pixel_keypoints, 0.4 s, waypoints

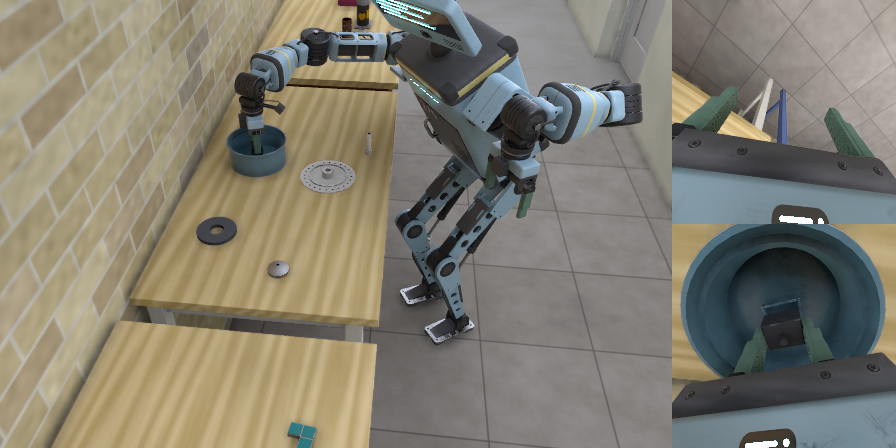R -253 -251 1878, 0 76 66, 23 64 -73, 43. L 386 -61 1346, 0 76 65, 40 59 -70, 110. Base. Camera 1081, 0 -76 -65

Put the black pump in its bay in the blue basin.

R418335504420379502422391506 L677393500 B500500500
